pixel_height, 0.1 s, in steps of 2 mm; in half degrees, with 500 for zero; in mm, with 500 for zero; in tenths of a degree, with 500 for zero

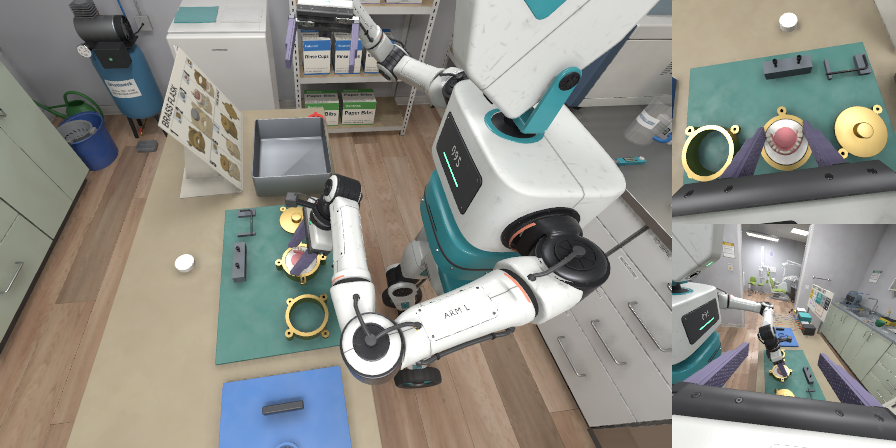R -22 328 691, -6 33 -94, -100 -1 6, 128. L -77 683 402, -42 90 -6, -16 -1 99, 69. Base. Camera 1615, 3 80 60, 100 -4 0

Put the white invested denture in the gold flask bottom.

L294256466500500500515 B500500500
